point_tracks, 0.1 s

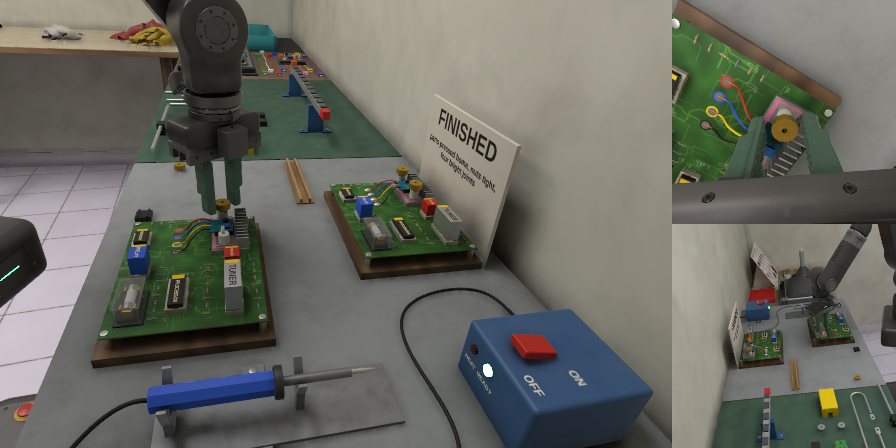R -161 -34 600, -7 86 51, 65 -35 68, 31. Base. Camera 361, 7 -86 -51
0: (213.9, 114.6, 0.539)
1: (205.1, 204.8, 0.583)
2: (235.1, 193.6, 0.617)
base: (0.000, 0.000, 0.000)

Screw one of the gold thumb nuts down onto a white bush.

0: (213.9, 114.2, 0.539)
1: (211.9, 206.8, 0.579)
2: (228.3, 191.1, 0.622)
